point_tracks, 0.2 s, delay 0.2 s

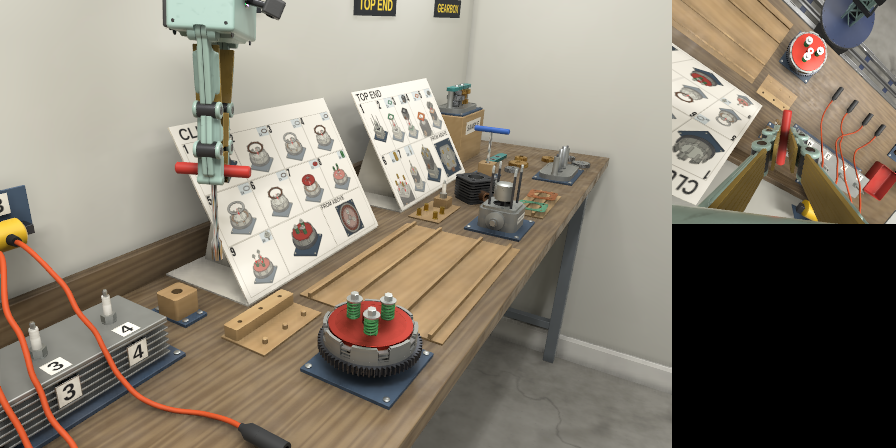R -161 -77 705, -6 97 23, -8 22 -97, 14. Camera 1250, 2 -93 -36
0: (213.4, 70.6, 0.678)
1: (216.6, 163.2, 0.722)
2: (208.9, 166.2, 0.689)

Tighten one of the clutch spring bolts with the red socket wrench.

0: (269.5, 68.9, 0.647)
1: (273.8, 166.6, 0.684)
2: (280.2, 168.1, 0.668)
